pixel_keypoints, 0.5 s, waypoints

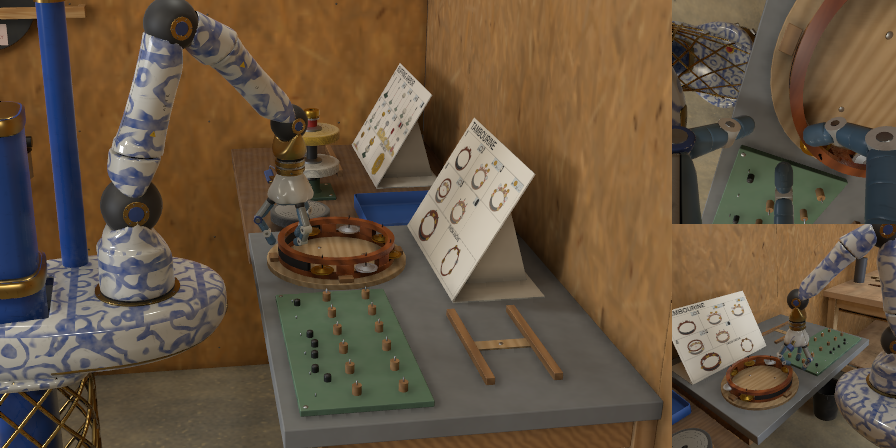R -92 34 2046, 0 93 36, 100 -1 2, 46, tips 0 -39 141, 24 14 133, -23 13 133. Base. Camera 1705, 0 -93 -36

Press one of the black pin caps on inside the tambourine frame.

R456466472446551471468549474t500517491i492496499m507496500 B500500500
